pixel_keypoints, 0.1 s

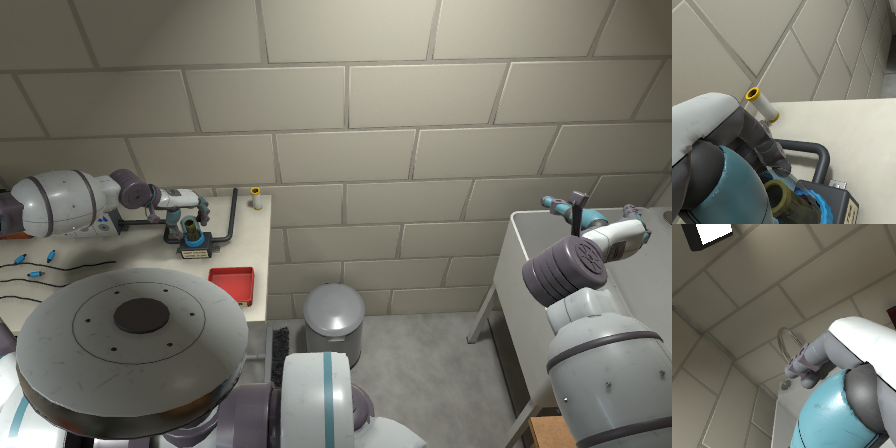R 453 -26 869, 8 -42 90, 99 15 -2, 119, tips 21 -14 152, 30 130 154, 6 130 155. L -431 8 1440, -1 66 75, -70 53 -48, 57, tips 21 -19 153, 30 -97 155, 6 -96 154. Base. Camera 1205, 0 -66 -75

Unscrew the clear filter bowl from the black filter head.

R780522501 L346460500344510504366495496t500500500i500500500m500500500 B500500500
